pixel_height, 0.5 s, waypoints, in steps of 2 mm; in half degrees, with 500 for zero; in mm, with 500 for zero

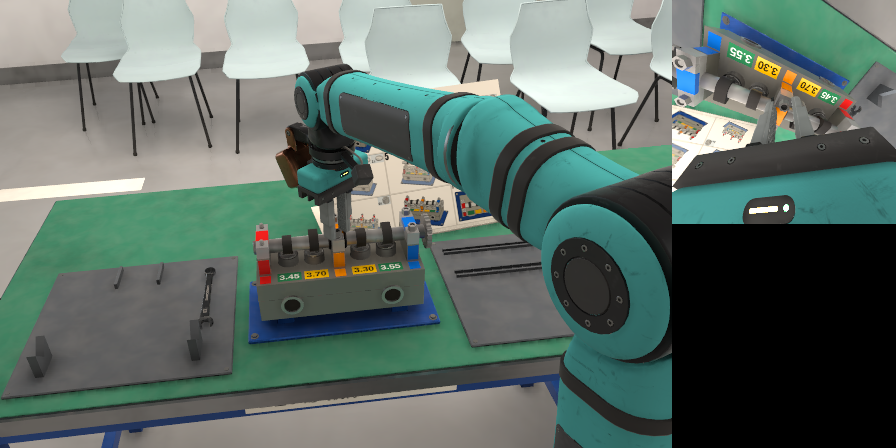R -24 540 852, 0 100 0, -72 0 -70, 22. Camera 1500, -3 53 85, 100 5 0

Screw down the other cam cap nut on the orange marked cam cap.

R336226480499362500500
